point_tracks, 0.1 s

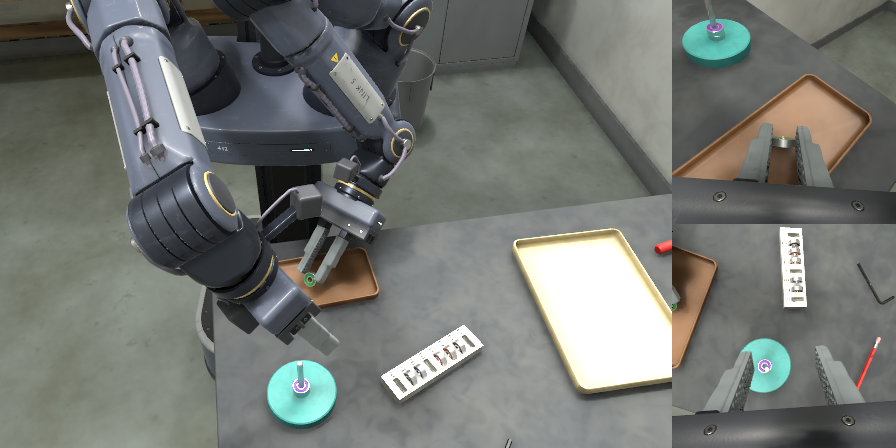R -28 111 657, 44 53 73, 56 47 -68, 54. L -33 68 884, -48 88 -2, -81 -43 39, 20. Camera 730, 1 -68 -74
0: (249.9, 273.5, 0.569)
1: (291.7, 305.5, 0.682)
2: (327.9, 344.9, 0.631)
10: (351.2, 197.8, 0.887)
11: (301.8, 262.7, 0.892)
12: (323.2, 275.2, 0.876)

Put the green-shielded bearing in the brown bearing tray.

0: (249.9, 273.3, 0.569)
1: (291.7, 305.3, 0.682)
2: (327.9, 344.7, 0.632)
10: (351.2, 199.0, 0.890)
11: (307.1, 266.8, 0.890)
12: (317.9, 273.1, 0.882)
